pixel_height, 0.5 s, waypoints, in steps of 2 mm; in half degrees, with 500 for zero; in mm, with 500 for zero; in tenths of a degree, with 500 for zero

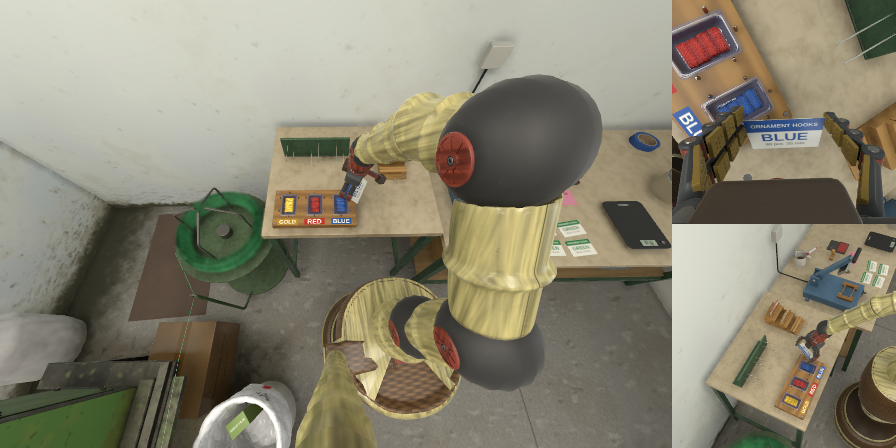R 59 707 514, -7 95 31, 41 -25 87, 102. Base. Camera 1608, 0 90 44, 100 0 0

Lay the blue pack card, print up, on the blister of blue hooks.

R334195441470454486499 B500500500
